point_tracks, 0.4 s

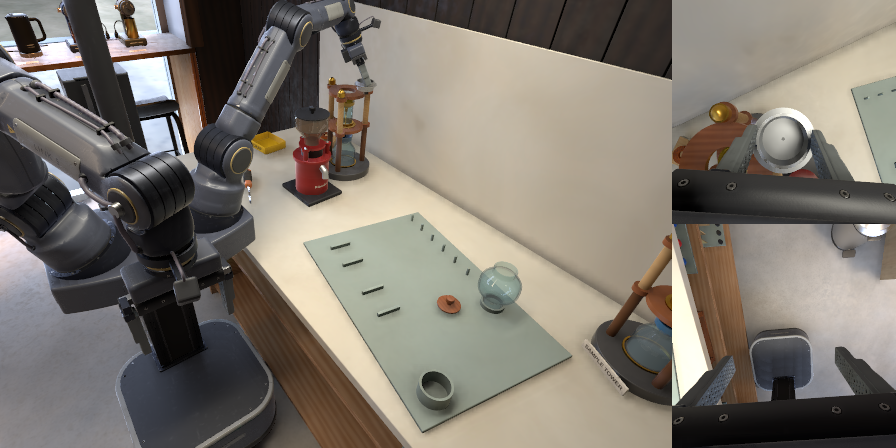R -210 141 570, -4 80 60, -80 33 -50, 110. L 100 -481 1324, 38 72 58, 9 60 -79, 58. Base. Camera 781, 4 -80 -60
0: (170.2, 259.5, 0.498)
1: (229.8, 302.4, 0.603)
2: (139.9, 344.3, 0.538)
10: (352.2, 42.2, 1.254)
11: (366.9, 81.6, 1.293)
12: (363.5, 74.1, 1.355)
base: (0.000, 0.000, 0.000)

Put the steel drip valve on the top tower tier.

0: (169.9, 259.2, 0.499)
1: (229.6, 302.0, 0.603)
2: (139.7, 344.0, 0.538)
10: (334.2, 35.6, 1.308)
11: (348.6, 73.1, 1.351)
12: (346.4, 67.1, 1.405)
